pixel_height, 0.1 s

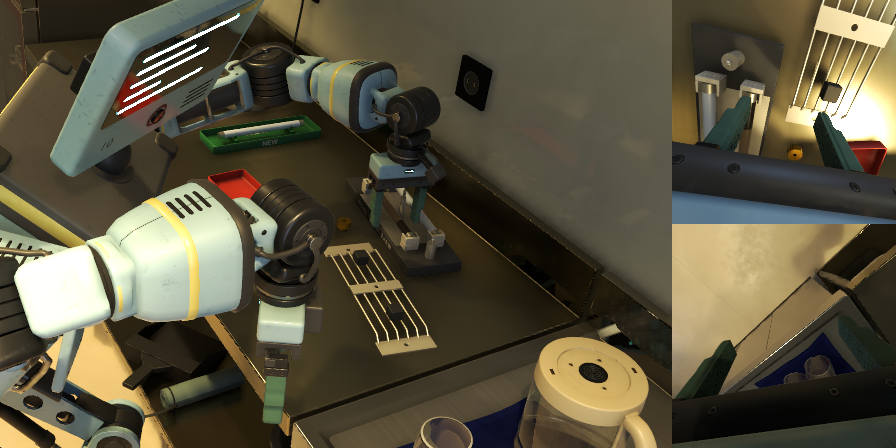R 3 670 741, 0 100 0, -1 0 100, 110. L 192 786 1308, 0 100 0, -94 0 -33, 68. Base. Camera 881, 6 53 85, 99 -11 0

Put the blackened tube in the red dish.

L399202096501500500463 B500500500
